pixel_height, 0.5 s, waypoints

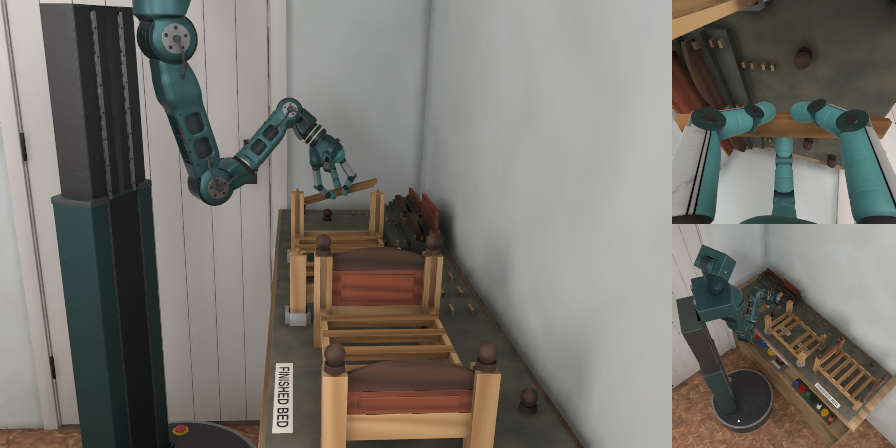R 14 407 1584, 29 92 26, -87 14 48, 25, tips 0 -18 150, 14 8 151, -23 14 153. Base. Camera 580, 1 30 95, 100 -2 0

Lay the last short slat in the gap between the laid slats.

R351183225488502488485t500503499i492495496m513493494 B500500500
